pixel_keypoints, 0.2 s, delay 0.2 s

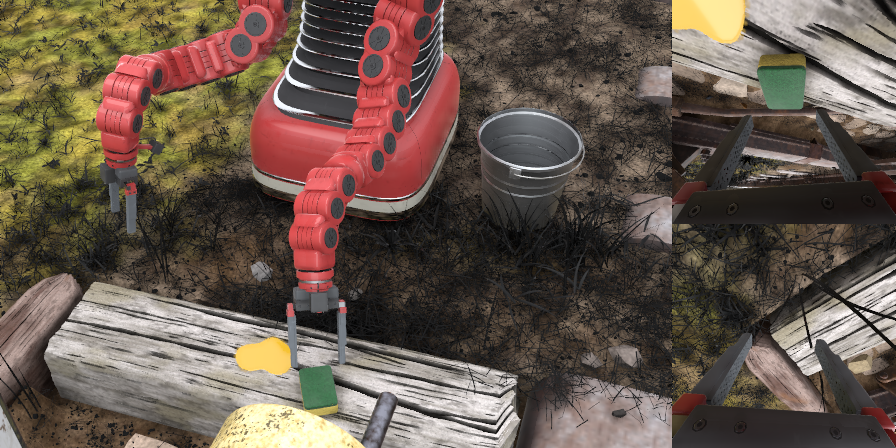R -462 -16 1768, -11 83 54, 56 50 -66, 80. L -34 256 1552, 3 99 10, 98 -5 18, 80. Camera 1342, -2 -74 -67

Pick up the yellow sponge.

R286416500 L479625508
